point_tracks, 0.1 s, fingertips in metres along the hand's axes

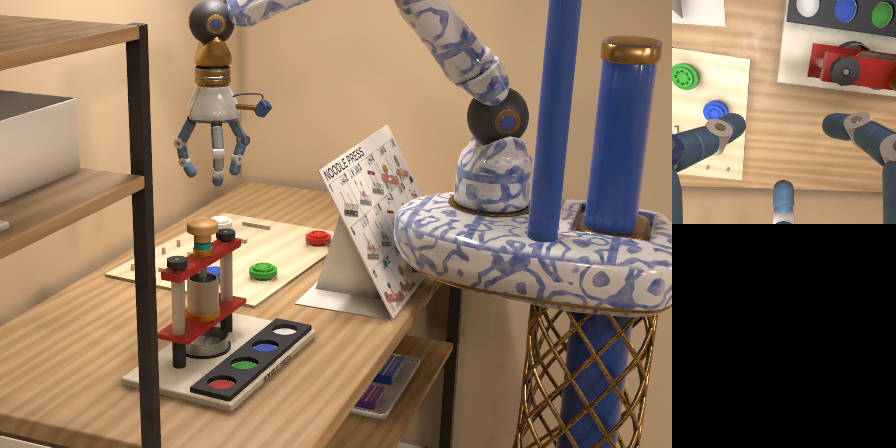R -208 -90 1693, -2 96 29, -72 19 -66, 67, tips 0 -42 147, 36 21 147, -36 21 146. Base. Camera 725, 3 -95 -31
0: (212.2, 100.7, 1.658)
1: (233.7, 166.4, 1.722)
2: (192.6, 174.3, 1.664)
3 thumb: (0.000, -0.042, 0.147)
4 index: (0.036, 0.021, 0.147)
5 middle: (-0.036, 0.021, 0.146)
base: (0.000, 0.000, 0.000)

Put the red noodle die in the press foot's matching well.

0: (217.0, 104.7, 1.713)
1: (237.4, 167.6, 1.779)
2: (199.3, 176.3, 1.718)
5 middle: (-0.036, 0.020, 0.146)
